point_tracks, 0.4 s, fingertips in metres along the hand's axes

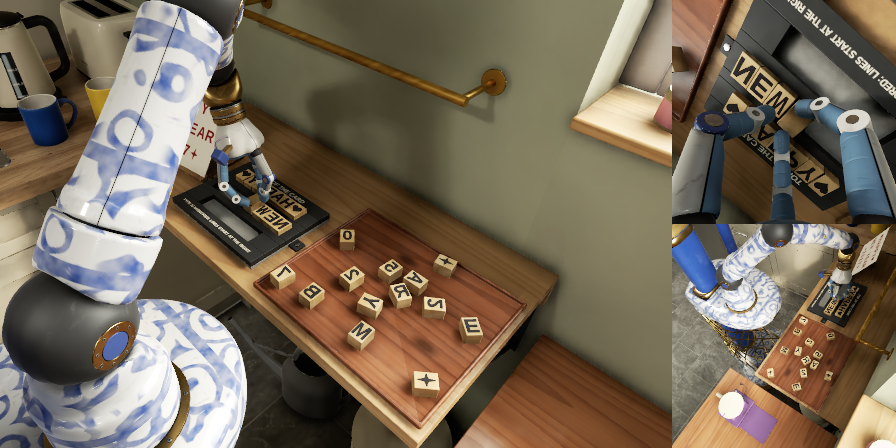R -152 -55 901, 22 86 47, -77 -14 63, 26, tips 0 -18 144, 21 9 146, -20 9 146. Base. Camera 605, 4 -76 -65
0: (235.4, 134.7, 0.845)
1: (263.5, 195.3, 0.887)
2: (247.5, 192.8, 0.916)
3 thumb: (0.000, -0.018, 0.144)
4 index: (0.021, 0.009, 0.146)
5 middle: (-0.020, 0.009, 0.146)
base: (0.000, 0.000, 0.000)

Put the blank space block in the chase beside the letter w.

0: (236.0, 140.0, 0.850)
1: (261.3, 199.6, 0.896)
2: (250.6, 197.8, 0.916)
3 thumb: (0.000, -0.019, 0.144)
4 index: (0.014, 0.008, 0.144)
5 middle: (-0.013, 0.008, 0.144)
